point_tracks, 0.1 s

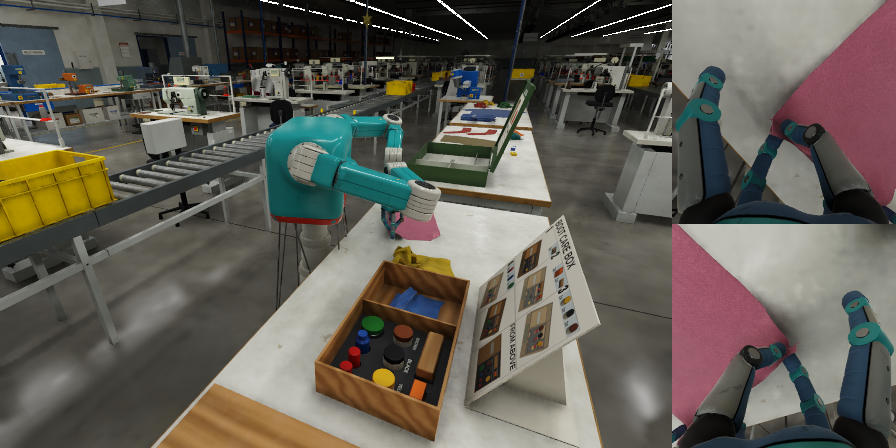R 208 12 1292, 1 90 44, -99 -4 10, 0, tips 0 -6 124, 75 0 122, 0 7 124, -76 0 122. L 236 -84 1495, 2 90 44, 99 3 -10, 0, tips 0 5 124, 75 0 122, 0 -9 124, -75 0 122. Base. Camera 616, -1 -90 -43
0: (392.9, 196.2, 1.240)
1: (393.5, 226.3, 1.291)
2: (388.0, 226.1, 1.293)
3: (0.000, -0.006, 0.124)
4: (0.075, 0.000, 0.122)
5: (0.000, 0.007, 0.124)
6: (-0.076, 0.000, 0.122)
10: (391.0, 177.1, 1.442)
11: (391.9, 203.6, 1.494)
12: (387.1, 203.5, 1.496)
13: (0.000, 0.005, 0.124)
14: (0.075, 0.000, 0.122)
15: (0.000, -0.009, 0.124)
16: (-0.075, 0.000, 0.122)
base: (0.000, 0.000, 0.000)

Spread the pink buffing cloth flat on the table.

0: (390.3, 198.8, 1.245)
1: (391.0, 228.7, 1.296)
2: (385.6, 228.5, 1.298)
3: (0.000, 0.007, 0.116)
5: (0.000, -0.012, 0.112)
6: (-0.075, 0.000, 0.122)
10: (388.8, 179.3, 1.448)
11: (389.6, 205.7, 1.500)
12: (385.0, 205.6, 1.502)
13: (0.000, -0.009, 0.115)
15: (0.000, 0.011, 0.112)
16: (-0.075, 0.000, 0.121)
